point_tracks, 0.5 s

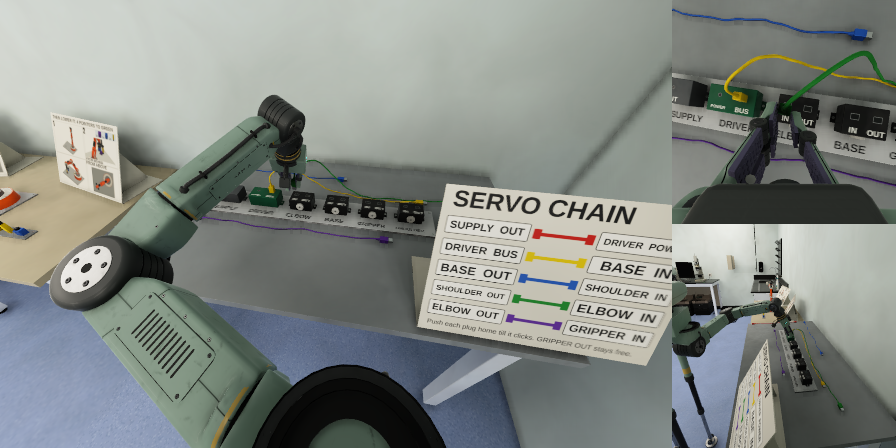R -127 -123 681, -9 32 94, 99 8 7, 15. Base. Camera 501, 0 -72 -70
0: (287.8, 157.3, 0.568)
1: (286.1, 180.7, 0.680)
2: (298.2, 181.8, 0.682)
base: (0.000, 0.000, 0.000)

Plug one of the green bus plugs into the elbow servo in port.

0: (287.1, 162.2, 0.587)
1: (288.9, 185.1, 0.699)
2: (297.9, 184.6, 0.701)
